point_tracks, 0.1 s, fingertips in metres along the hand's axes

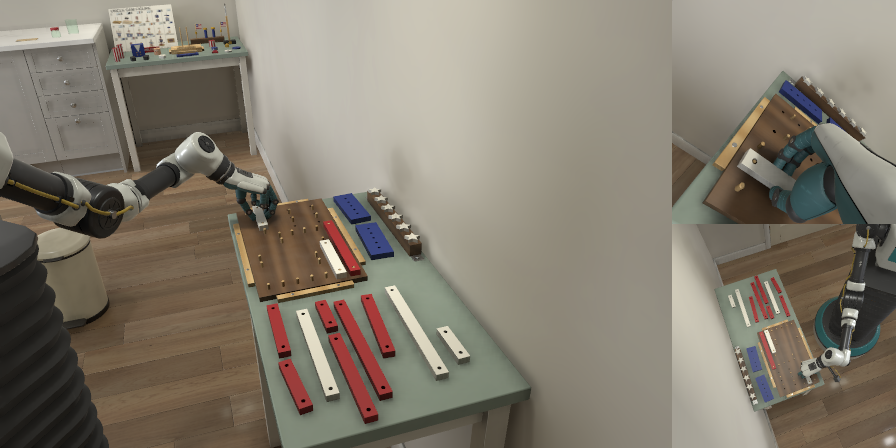R -189 -25 1351, 13 86 48, 95 -25 18, 17, tips 14 32 124, 24 63 125, 6 63 125, -10 43 56, -22 41 51. Base. Camera 663, -4 -87 -49
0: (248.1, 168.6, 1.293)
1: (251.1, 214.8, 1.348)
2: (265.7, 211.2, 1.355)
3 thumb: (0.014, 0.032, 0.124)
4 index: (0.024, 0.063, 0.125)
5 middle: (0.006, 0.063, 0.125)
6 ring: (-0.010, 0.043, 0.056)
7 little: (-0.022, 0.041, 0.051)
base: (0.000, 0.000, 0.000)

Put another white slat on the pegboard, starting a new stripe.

0: (248.2, 168.6, 1.294)
1: (254.1, 214.1, 1.350)
2: (262.8, 211.9, 1.354)
3 thumb: (0.015, 0.045, 0.121)
4 index: (0.023, 0.056, 0.123)
5 middle: (0.006, 0.055, 0.122)
6 ring: (-0.010, 0.044, 0.055)
7 little: (-0.021, 0.041, 0.051)
